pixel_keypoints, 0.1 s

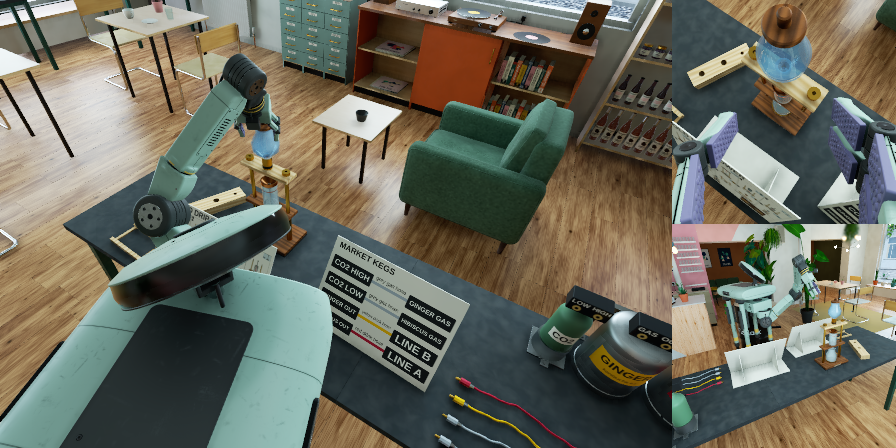R -211 -253 1014, -8 23 97, 100 -2 9, 80. Base. Camera 1073, 5 -72 -69

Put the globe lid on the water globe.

done
